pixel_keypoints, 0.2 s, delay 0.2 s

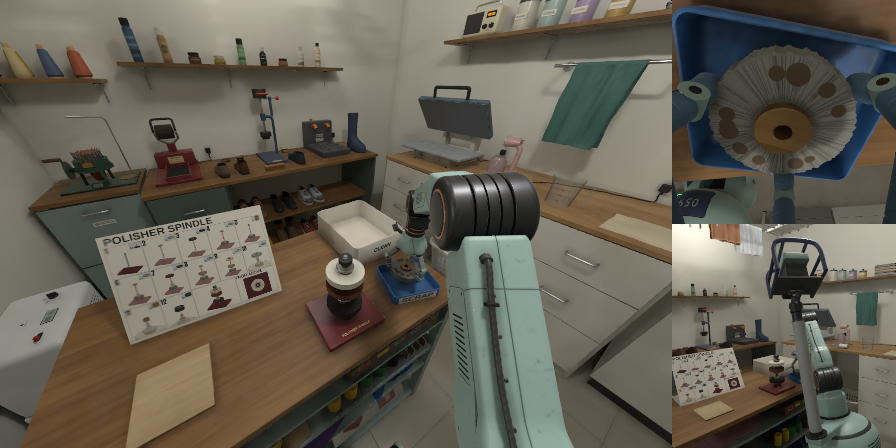R 243 152 775, 0 84 54, 99 6 -9, 94, tips 0 -56 146, 48 27 146, -47 27 146. Base. Camera 613, 0 -84 -54

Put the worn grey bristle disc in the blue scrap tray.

R573534521553572519582576521t500540490i450471479m550471478
